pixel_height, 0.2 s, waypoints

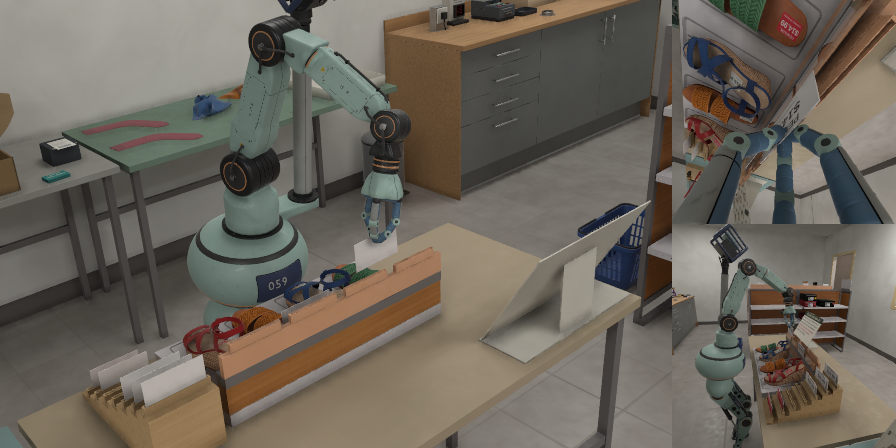R 43 792 1621, -17 96 -21, 65 -5 -76, 0, tips 0 -8 146, 5 4 146, -6 4 146. Base. Camera 1049, -3 42 91, 100 6 0

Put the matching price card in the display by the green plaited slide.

R396233248501500501510t500517491i481488486m517489487 B500500500
